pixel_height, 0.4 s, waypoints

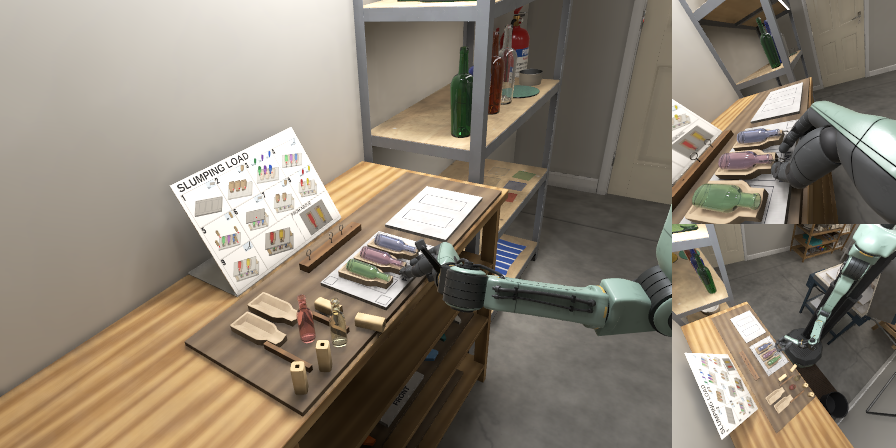R 112 655 903, -61 55 56, 67 -1 74, 8, tips 19 37 149, 21 76 150, 8 52 89, -13 48 80. Base. Camera 697, -5 50 86, 100 10 0

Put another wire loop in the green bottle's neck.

R413264049t500499500i500500500m500500500r500500500 B500500500
